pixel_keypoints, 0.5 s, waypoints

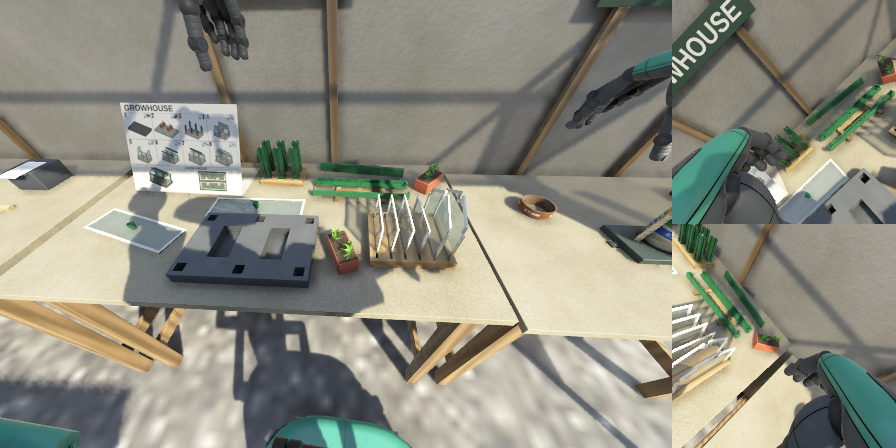R 431 -138 347, 2 71 70, -24 -68 70, 96, tips 15 -12 123, 21 106 124, 4 106 125, -13 107 122, -28 104 102. L -169 -255 336, 1 71 70, -23 68 -69, 76, tips 15 -1 124, 21 -92 125, 4 -93 125, -12 -93 122, -28 -96 106. Base. Head 7 37. Camera 493, -2 -72 -70

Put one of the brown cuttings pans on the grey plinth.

R857214500821390501738345500t500500500r500500500l500500500 L425229734426368727455347638t500477499i500510500m500507500r500505500l501505503 B500500500 E500499
